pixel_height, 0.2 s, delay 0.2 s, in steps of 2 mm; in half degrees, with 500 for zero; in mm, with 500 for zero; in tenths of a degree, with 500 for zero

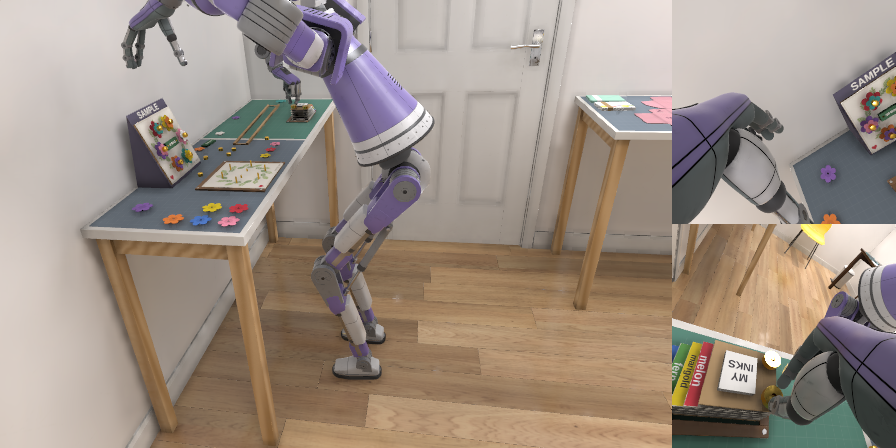R -198 463 1917, 0 100 -1, 86 0 -52, 3, tips 15 34 124, 16 60 125, 7 43 74, -10 40 66. L -419 167 1132, 0 100 0, 98 0 -17, 96, tips 15 12 123, 21 -106 124, 4 -106 125, -13 -107 122. Base. Camera 1346, -2 48 88, 100 5 0

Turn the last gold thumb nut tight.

R292102437500504500501t500500500i500500501m500500500r500501501 L158060590 B500500500
